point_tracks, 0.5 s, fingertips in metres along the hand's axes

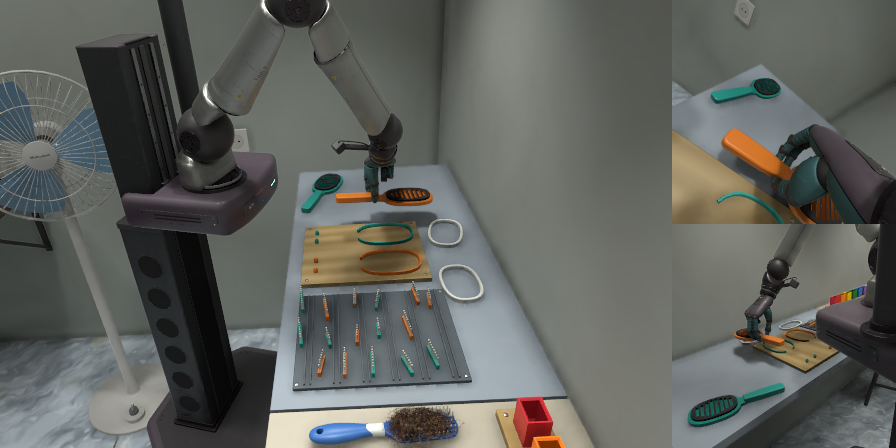R 96 -75 1271, 6 87 50, -5 -49 87, 19, tips 16 30 124, 24 64 125, 7 63 125, -10 43 56, -22 42 51. Base. Camera 647, -6 -87 -49
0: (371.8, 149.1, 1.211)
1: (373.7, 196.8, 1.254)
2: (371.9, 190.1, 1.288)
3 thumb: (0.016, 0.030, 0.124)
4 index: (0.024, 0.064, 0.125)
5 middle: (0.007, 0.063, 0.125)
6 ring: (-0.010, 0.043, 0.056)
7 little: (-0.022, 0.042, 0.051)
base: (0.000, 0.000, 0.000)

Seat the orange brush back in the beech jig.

0: (356.4, 172.1, 1.101)
1: (358.8, 222.1, 1.150)
2: (358.2, 217.1, 1.171)
3 thumb: (0.017, 0.050, 0.117)
4 index: (0.022, 0.053, 0.121)
5 middle: (0.006, 0.053, 0.121)
6 ring: (-0.010, 0.042, 0.056)
7 little: (-0.021, 0.041, 0.051)
